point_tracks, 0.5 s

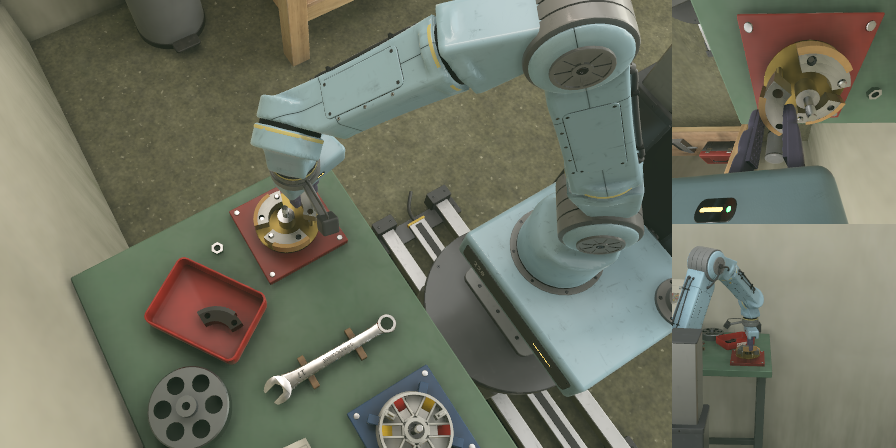R -57 -39 884, -1 39 92, -73 62 -27, 22. Camera 1692, 1 -39 -92
0: (292.7, 157.3, 0.774)
1: (307.5, 188.6, 0.890)
2: (286.7, 205.4, 0.879)

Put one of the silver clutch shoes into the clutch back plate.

0: (293.8, 160.3, 0.784)
1: (303.3, 195.3, 0.896)
2: (292.9, 202.9, 0.891)
